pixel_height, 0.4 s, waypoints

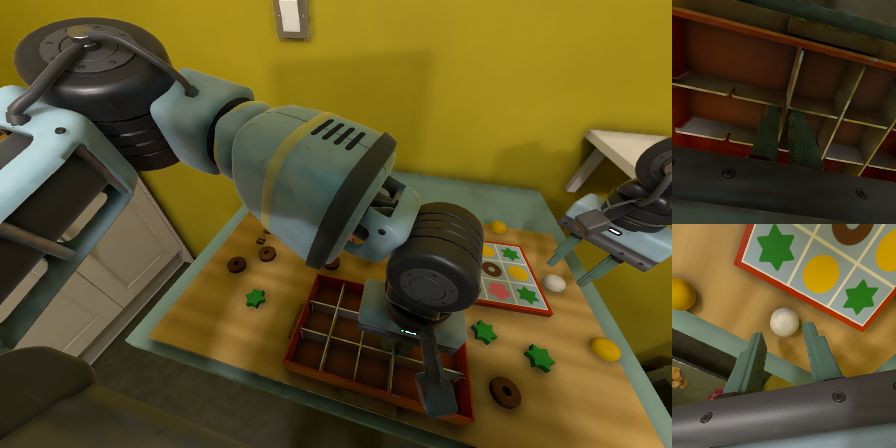R 408 344 247, 0 100 0, -49 0 87, 37. L 85 369 129, 0 100 0, -96 0 26, 11. Base. Head 15 44. Camera 408, 0 69 72, 100 0 0

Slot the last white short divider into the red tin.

R569268064 L391332063500504500500 B500500500
